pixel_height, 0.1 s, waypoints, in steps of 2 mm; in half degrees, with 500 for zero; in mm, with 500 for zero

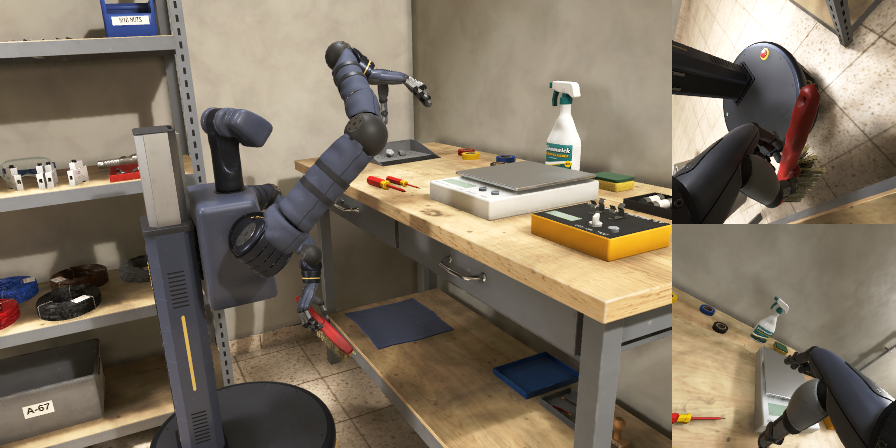R 174 128 1412, 34 94 1, 94 -34 3, 96, tips 15 -12 123, 21 106 124, 4 106 125, -13 107 122, -28 104 102. L -101 798 1548, 54 84 -9, 77 -45 45, 30, tips 16 -24 124, 22 -69 126, 5 -68 125, -12 -58 120, -28 -64 109. Camera 1254, -2 29 96, 100 6 0

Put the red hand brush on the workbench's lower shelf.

R404110563500499500500 L321328215500500500485t506460483i498529489m500515494r500499501l500500500
